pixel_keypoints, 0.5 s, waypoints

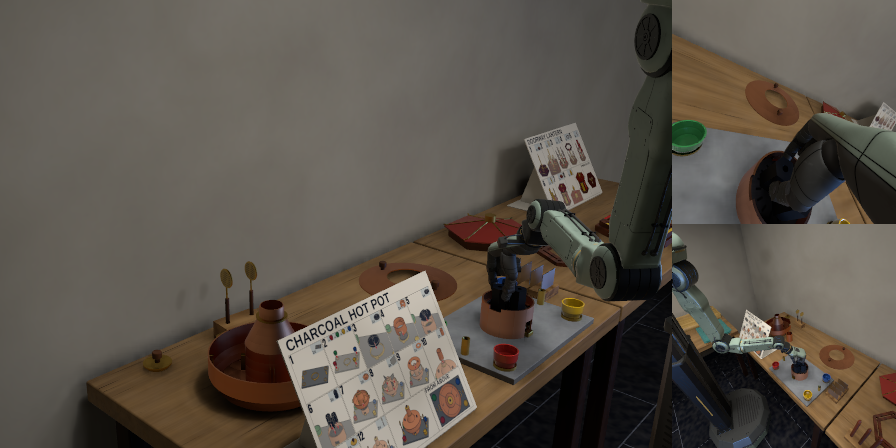R 398 158 1814, -3 94 34, -30 -34 89, 19, tips 19 31 149, 20 83 150, 8 54 76, -14 52 68. Base. Camera 872, 2 -94 -34

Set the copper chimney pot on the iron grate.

R668516496668591494658579499t500492500i500505500m500498512r500496511 B500500500
